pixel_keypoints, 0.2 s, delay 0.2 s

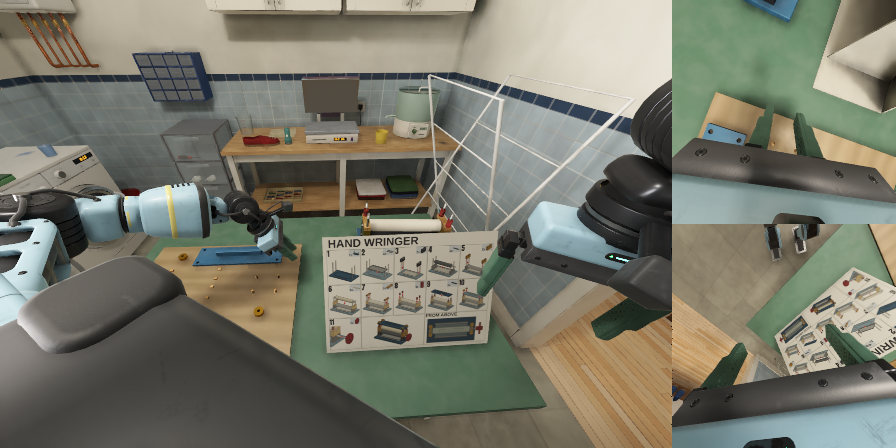R 247 97 271, 0 77 64, -89 -29 35, 110. L -133 84 677, 47 61 64, 18 64 -75, 29. Base. Head 27 40. Camera 1441, 0 -77 -64

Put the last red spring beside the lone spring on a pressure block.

R783507499 L394529450423579439427558444 B500500500
